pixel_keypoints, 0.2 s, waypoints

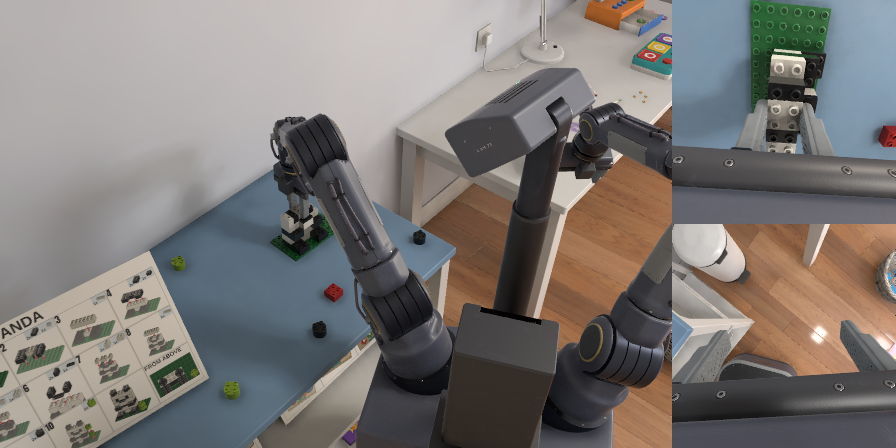R 522 -103 1518, 1 41 91, 100 -4 0, 110. L -90 -37 1645, 3 73 68, 71 46 -53, 30. Base. Camera 1193, -3 -73 -68

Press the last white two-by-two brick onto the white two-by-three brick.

R747390500 L459418500471484499454468502 B500500500
